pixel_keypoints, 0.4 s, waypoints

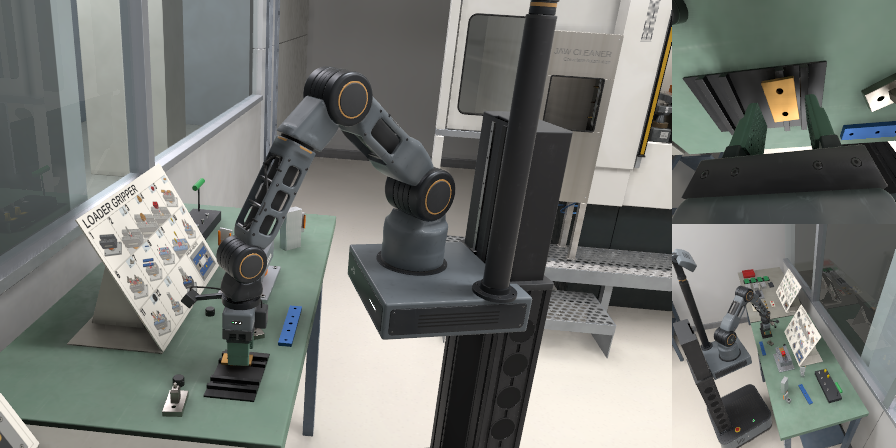R -179 238 1119, -6 94 35, 1 -35 94, 47. Base. Camera 1516, 6 -94 -34

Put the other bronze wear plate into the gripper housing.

R405607503402707503407678502 B500500500
